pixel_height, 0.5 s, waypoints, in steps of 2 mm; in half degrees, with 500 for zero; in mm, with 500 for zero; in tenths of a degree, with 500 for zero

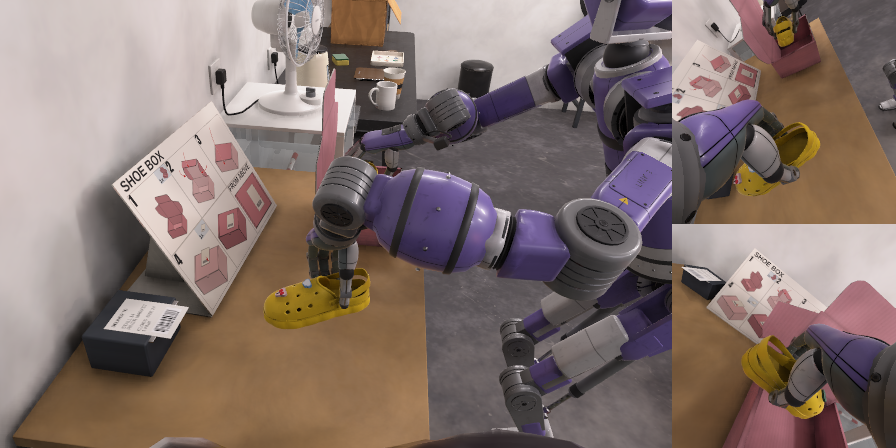R 82 526 1000, -26 97 3, -96 -26 11, 48, tips 15 15 125, 21 78 125, 4 79 125, -12 79 122. L 21 525 635, 4 99 -17, 24 -17 -95, 49, tips 16 -15 125, 21 -79 126, 4 -79 125, -13 -78 122. Base. Camera 1472, 2 54 84, 100 -3 0

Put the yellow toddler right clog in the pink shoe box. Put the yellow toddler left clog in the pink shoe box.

R365179473500500500485t499507499i500498500m500498500r499497499 L338287474500500500485t501490499i499506500m500503499r500502500 B476421500
